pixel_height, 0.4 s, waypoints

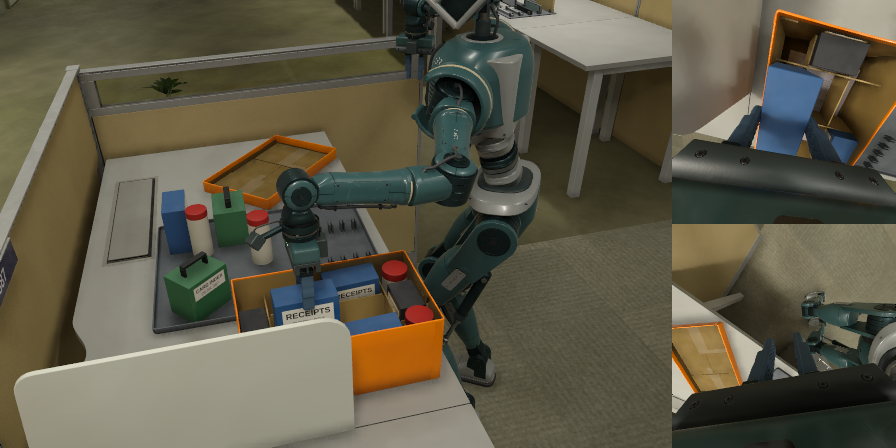R 219 630 1861, -1 100 1, 92 1 -38, 26. L -86 706 888, 0 100 -9, -23 9 97, 60. Base. Camera 949, -2 53 85, 100 4 0

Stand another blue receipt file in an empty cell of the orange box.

R413074319 L306312193500500500496 B500500500
